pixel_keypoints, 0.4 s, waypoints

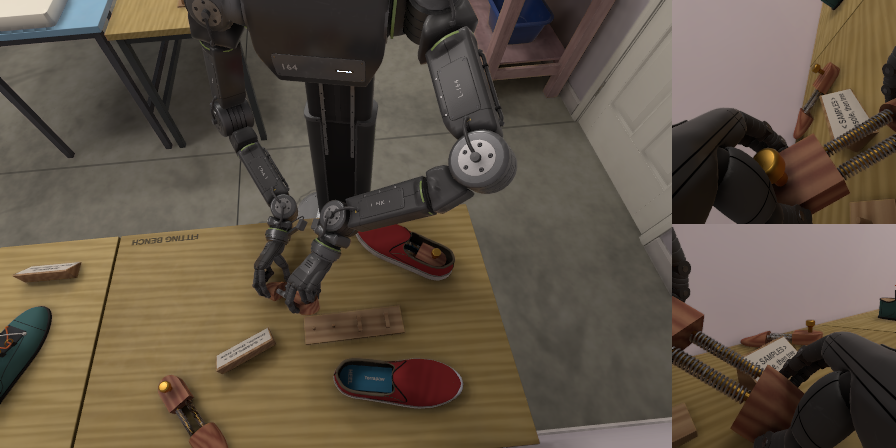R -144 159 925, 33 94 11, -78 33 -53, 48, tips 10 9 104, 18 69 106, 4 70 105, -9 36 47, -18 35 43. L -68 168 818, 2 85 52, 76 -35 54, 42, tips 10 -12 104, 19 -66 105, 4 -66 105, -9 -36 47, -18 -36 43. Base. Camera 918, -4 -49 -87

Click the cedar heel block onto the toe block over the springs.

R426528497451588493433602501t507540487i500477496m501480495r500499500l500500500 L469550485480608482463623492t506460486i499521495m501520493r500501500l500500500 B500500500
